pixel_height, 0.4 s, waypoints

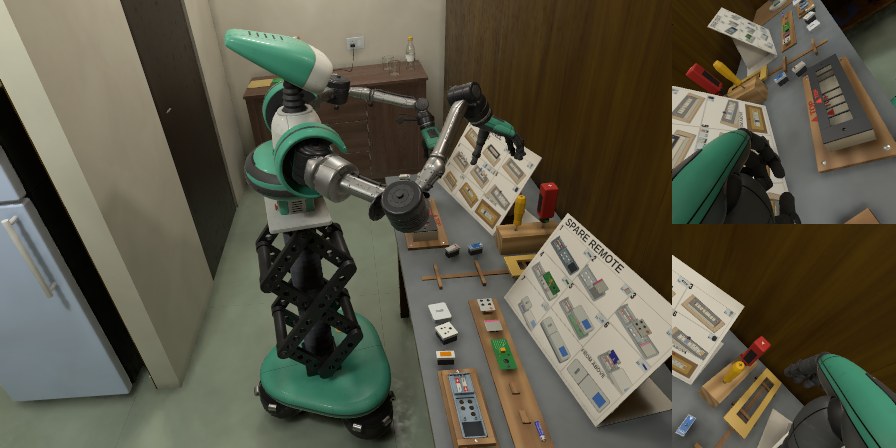R 368 608 1154, 0 100 -1, 98 0 20, 96, tips 15 -12 123, 21 106 124, 4 106 125, -13 107 122, -28 104 102. L 276 858 1618, -1 100 0, -34 -1 94, 7, tips 17 -30 107, 18 -63 108, 7 -43 74, -10 -40 66, -21 -39 59. Base. Camera 993, -6 56 83, 99 10 0

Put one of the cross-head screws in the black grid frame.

R493157386501500499500 L429163138500500499499t500499500i500500500m500500500r500500501l500500500 B510524533
